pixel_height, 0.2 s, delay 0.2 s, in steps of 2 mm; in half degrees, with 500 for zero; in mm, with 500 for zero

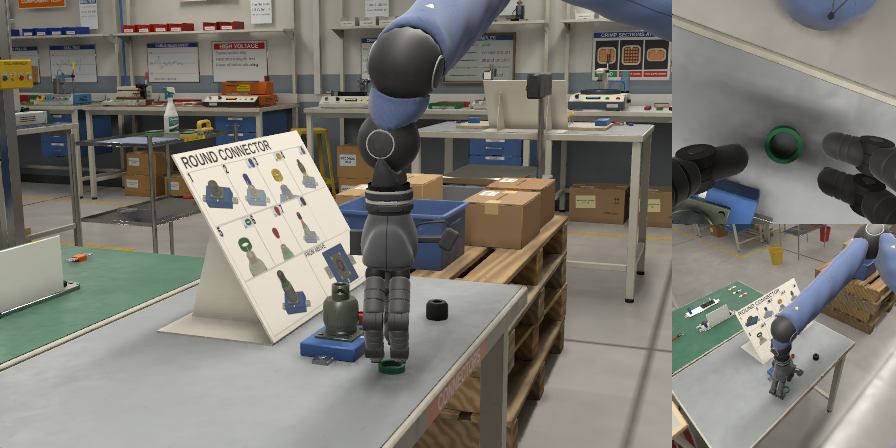R 65 366 1079, 1 100 0, -13 0 -99, 54, tips 0 -39 164, 15 38 165, -15 38 165. Camera 1246, 0 19 98, 100 2 0

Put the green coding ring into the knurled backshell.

R390359432500500500489t500505495i500494495m500494495
